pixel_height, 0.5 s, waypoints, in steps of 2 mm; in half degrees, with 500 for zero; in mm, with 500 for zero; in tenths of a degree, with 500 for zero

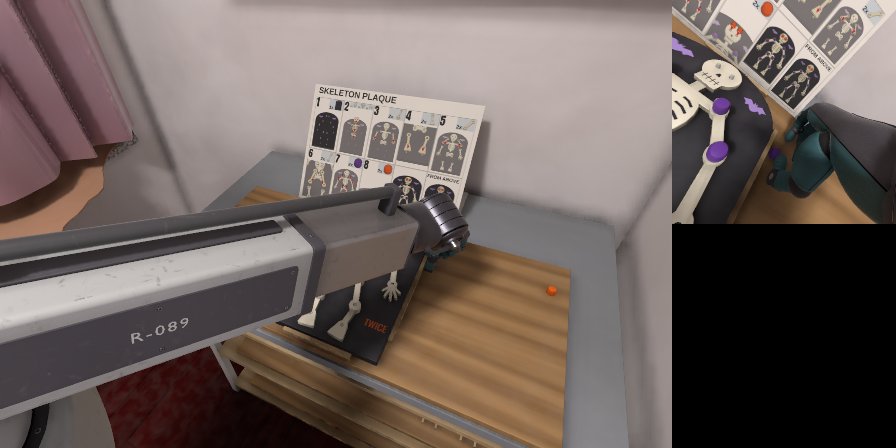R 173 586 541, 0 100 -1, 44 0 90, 8, tips 18 28 104, 18 67 105, 6 36 87, -9 31 78, -18 32 70. Base. Camera 1382, -4 66 75, 100 6 0

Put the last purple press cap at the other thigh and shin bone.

R431264389t500500500i500500500m500500500r500500499l501500500 B500500500
